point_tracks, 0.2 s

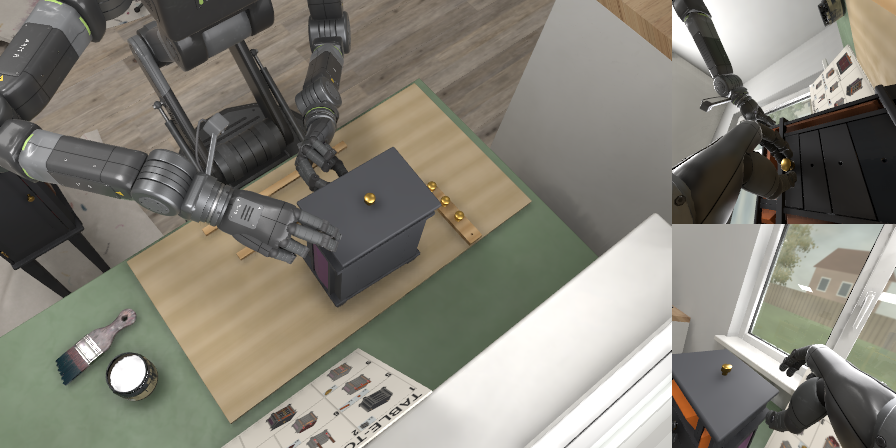R -33 15 877, 60 33 73, 71 20 -67, 60, tips 15 9 125, 24 84 125, 7 84 126, -10 40 66, -22 39 59. L 8 -63 1044, 62 70 -35, 71 -32 63, 18, tips 15 -30 124, 24 -63 125, 6 -62 125, -10 -42 58, -22 -41 53. Base. Camera 1887, 1 -43 -90
0: (255.1, 204.6, 0.789)
1: (293.9, 227.8, 0.904)
2: (331.5, 239.2, 0.850)
3: (0.015, 0.009, 0.125)
4: (0.024, 0.084, 0.125)
5: (0.007, 0.084, 0.126)
6: (-0.010, 0.040, 0.066)
7: (-0.022, 0.039, 0.059)
10: (298.3, 142.4, 1.086)
11: (347.2, 184.0, 1.056)
12: (332.1, 190.0, 1.032)
13: (0.015, -0.030, 0.124)
14: (0.024, -0.063, 0.125)
15: (0.006, -0.062, 0.125)
16: (-0.010, -0.042, 0.058)
17: (-0.022, -0.041, 0.053)
base: (0.000, 0.000, 0.000)

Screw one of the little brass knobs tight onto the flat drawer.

0: (254.9, 204.7, 0.789)
1: (293.7, 227.8, 0.904)
2: (331.4, 239.2, 0.850)
3: (0.014, 0.009, 0.125)
4: (0.024, 0.085, 0.125)
7: (-0.021, 0.039, 0.059)
10: (298.1, 142.6, 1.087)
11: (343.6, 185.5, 1.050)
12: (335.5, 188.7, 1.038)
13: (0.015, -0.035, 0.124)
14: (0.024, -0.057, 0.126)
15: (0.006, -0.057, 0.126)
16: (-0.010, -0.040, 0.066)
17: (-0.021, -0.039, 0.060)
